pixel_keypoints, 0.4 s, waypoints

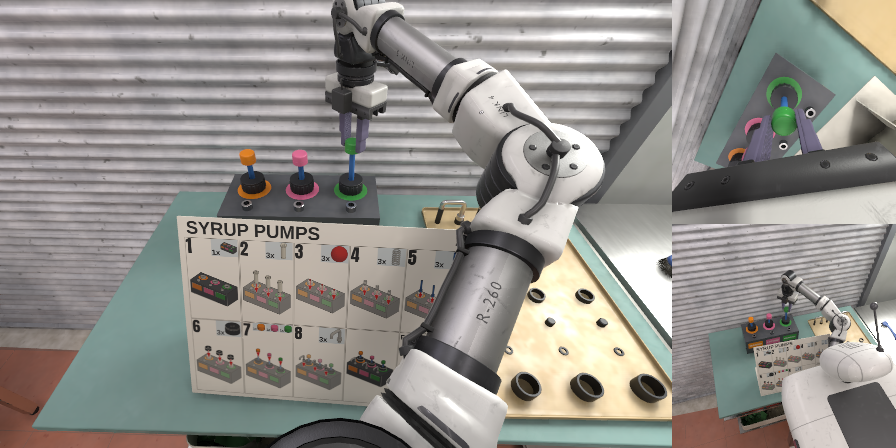R 35 -165 629, 0 72 69, 70 50 -52, 30. Base. Camera 566, 0 -72 -69

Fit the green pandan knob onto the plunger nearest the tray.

R518297517512384503519389528 B500500500
